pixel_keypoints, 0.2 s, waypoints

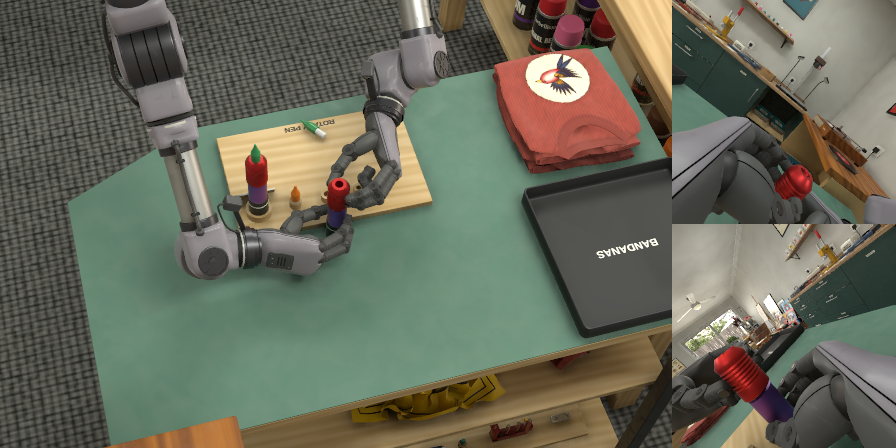R -2 -11 1758, 60 -50 62, 78 53 -33, 23, tips 15 28 124, 22 66 125, 5 65 125, -12 43 55, -28 40 51. L 10 -54 1710, -75 64 -17, -65 -64 41, 26, tips 16 -29 124, 23 -71 125, 5 -69 125, -11 -40 63, -27 -38 57. Base. Camera 2321, 3 -55 -83

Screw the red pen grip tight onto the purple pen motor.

R450546501491481500504495503t507546474i498476491m500478490r500499501l500500500 L580408486504436500509459501t502481494i499510498m500512496r500500498l500500498 B500500500
